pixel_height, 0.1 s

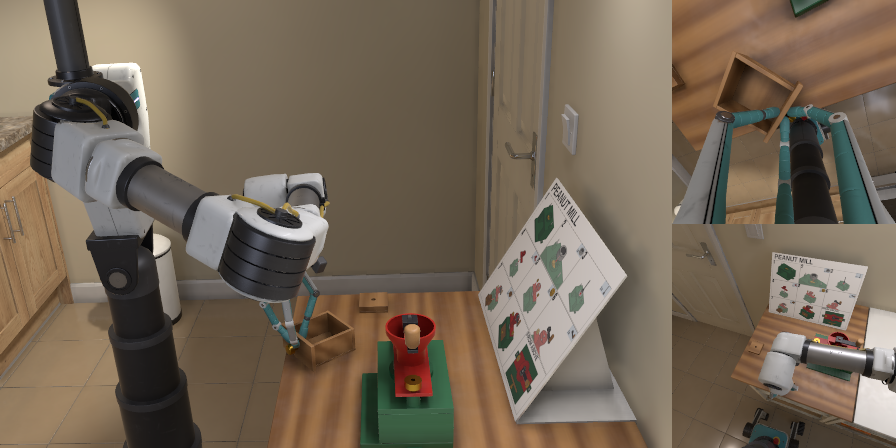R -120 732 1168, 8 99 6, -82 10 -56, 9, tips 0 -14 200, 11 6 200, -6 5 200. Camera 779, -2 40 92, 100 6 0

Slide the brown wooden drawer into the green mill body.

R294337048500500500491t500512496i486491494m512491494
